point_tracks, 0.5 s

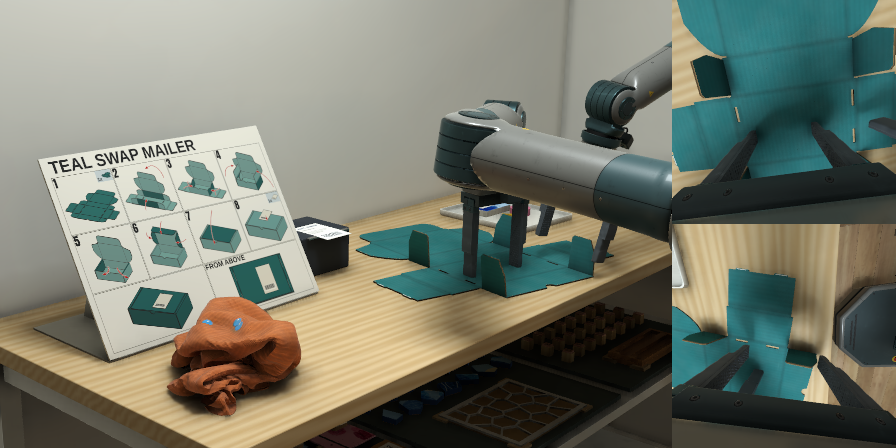R 423 33 1866, -22 94 25, 57 33 -75, 126. L 280 73 1846, -2 96 26, 82 -14 55, 99. Base. Camera 554, 1 -97 -26
0: (588.0, 177.8, 1.836)
1: (540.1, 227.6, 1.921)
2: (600.0, 255.6, 1.811)
10: (495.9, 198.4, 1.814)
11: (516.3, 258.4, 1.879)
12: (466.9, 269.1, 1.813)
base: (0.000, 0.000, 0.000)

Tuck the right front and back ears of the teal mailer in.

0: (571.0, 155.6, 1.863)
1: (524.5, 205.8, 1.948)
2: (582.7, 232.0, 1.838)
10: (495.1, 210.9, 1.820)
11: (516.1, 270.2, 1.884)
12: (466.8, 281.5, 1.818)
